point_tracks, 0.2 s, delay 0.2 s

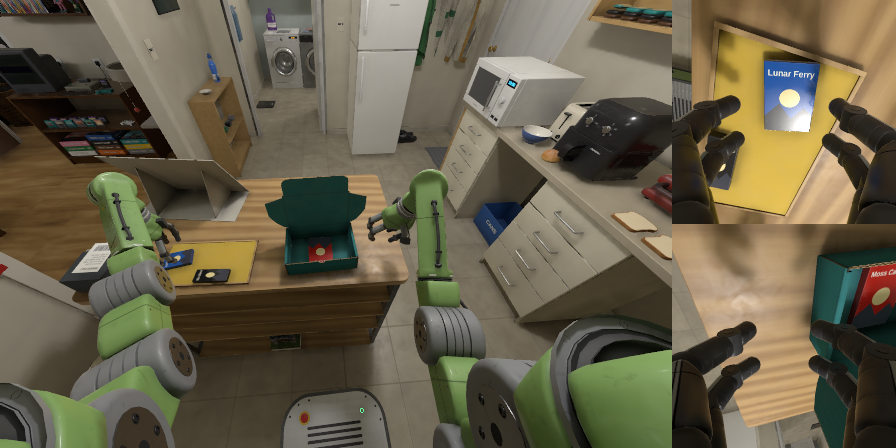R 149 32 730, -26 46 85, -96 -9 -25, 46, tips 19 -31 146, 18 31 147, -18 31 147, -18 -31 147. L -550 87 740, 1 67 74, -32 -70 64, 76, tips 18 46 147, 18 -46 146, -18 -46 147, -18 46 146. Base. Head -6 48. Camera 1549, 0 -67 -75
0: (399.2, 214.5, 0.628)
1: (389.8, 233.5, 0.738)
2: (371.2, 232.0, 0.722)
3: (0.019, -0.031, 0.146)
4: (0.018, 0.031, 0.147)
5: (-0.018, 0.031, 0.147)
6: (-0.018, -0.031, 0.147)
10: (145.4, 225.2, 0.651)
11: (170.7, 238.4, 0.771)
12: (166.1, 261.1, 0.709)
13: (0.018, 0.046, 0.147)
14: (0.018, -0.046, 0.146)
15: (-0.018, -0.046, 0.147)
16: (-0.018, 0.046, 0.146)
base: (0.000, 0.000, 0.000)
head: (-0.100, 0.841)

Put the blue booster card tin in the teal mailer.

0: (399.2, 214.5, 0.628)
1: (389.8, 233.5, 0.738)
2: (371.3, 232.0, 0.722)
4: (0.018, 0.032, 0.147)
6: (-0.018, -0.031, 0.146)
10: (143.1, 225.4, 0.651)
11: (169.1, 238.2, 0.772)
12: (163.1, 261.2, 0.710)
13: (0.018, 0.047, 0.147)
14: (0.018, -0.046, 0.147)
head: (-0.102, 0.841)
